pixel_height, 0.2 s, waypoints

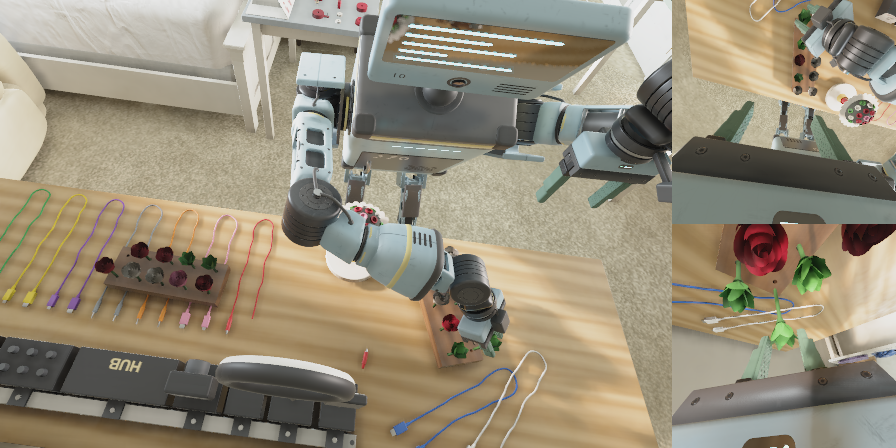R 387 741 165, 51 78 -35, 57 0 82, 37. L 422 448 336, -1 100 1, -100 -1 7, 80. Base. Camera 880, 6 86 51, 100 -7 0

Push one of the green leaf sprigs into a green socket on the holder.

R488326223520515497494 L536221372507552512467 B500500500
